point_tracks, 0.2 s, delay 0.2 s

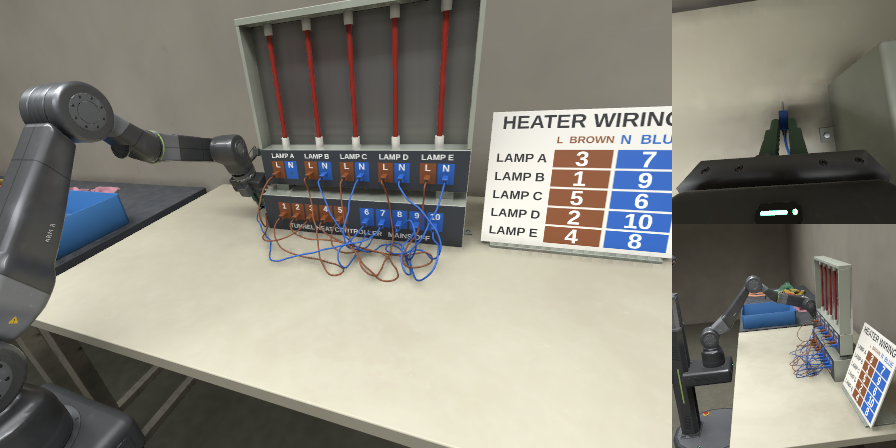R -240 -69 1060, 24 61 75, 92 10 -38, 12. Base. Camera 430, -9 -89 -45
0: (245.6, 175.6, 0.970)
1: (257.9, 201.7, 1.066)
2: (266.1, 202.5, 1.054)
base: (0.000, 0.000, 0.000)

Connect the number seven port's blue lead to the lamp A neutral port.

0: (238.2, 155.9, 0.932)
1: (253.2, 184.9, 1.026)
2: (258.5, 185.3, 1.018)
